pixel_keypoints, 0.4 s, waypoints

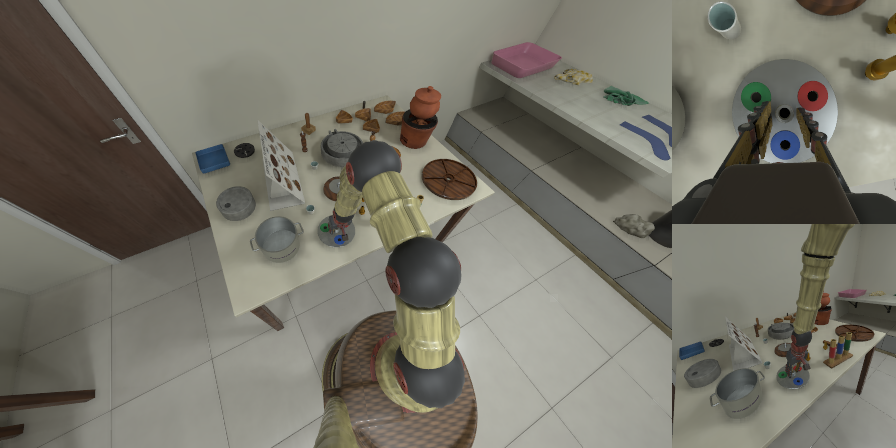R 3 19 1165, -10 23 97, 96 -25 16, 41. Camera 1826, 0 -53 -85

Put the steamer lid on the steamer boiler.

R502496500498505503501504497
